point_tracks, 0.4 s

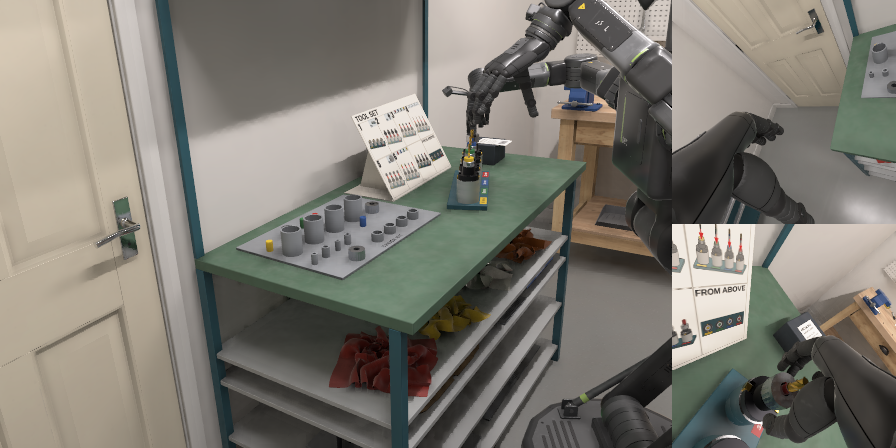R 462 -297 2089, 6 93 37, 16 -37 91, 54, tips 15 12 124, 24 82 125, 7 81 125, -10 41 65, -21 40 59. L 309 -204 1141, 5 93 36, 99 -10 11, 96, tips 15 12 123, 21 -106 124, 4 -106 125, -13 -107 122, -28 -104 102. Base. Camera 668, -5 -93 -37
0: (472.3, 99.9, 2.045)
1: (471.9, 138.0, 2.055)
2: (470.9, 132.7, 2.123)
3: (0.015, 0.012, 0.124)
4: (0.024, 0.082, 0.125)
5: (0.007, 0.081, 0.125)
6: (-0.010, 0.041, 0.065)
7: (-0.021, 0.040, 0.059)
10: (505.3, 45.5, 1.097)
11: (532.0, 110.2, 1.147)
12: (471.8, 115.1, 1.135)
13: (0.015, 0.012, 0.123)
14: (0.021, -0.106, 0.124)
15: (0.004, -0.106, 0.125)
16: (-0.013, -0.107, 0.122)
17: (-0.028, -0.104, 0.102)
base: (0.000, 0.000, 0.000)

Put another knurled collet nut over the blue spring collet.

0: (472.2, 93.1, 2.037)
1: (472.1, 131.8, 2.044)
2: (470.6, 126.1, 2.119)
3: (0.015, 0.008, 0.124)
4: (0.024, 0.086, 0.125)
5: (0.007, 0.085, 0.125)
6: (-0.010, 0.040, 0.066)
7: (-0.021, 0.039, 0.060)
10: (505.1, 45.6, 1.097)
11: (531.8, 110.3, 1.147)
12: (471.6, 115.2, 1.135)
